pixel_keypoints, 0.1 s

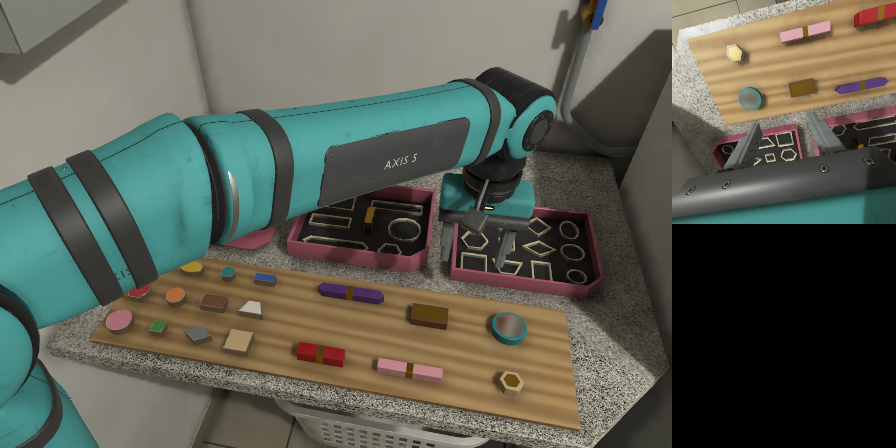R 191 42 732, 1 73 68, -98 -12 15, 64. Camera 678, -2 -74 -68

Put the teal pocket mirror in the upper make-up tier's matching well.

R685497520697596516636583518
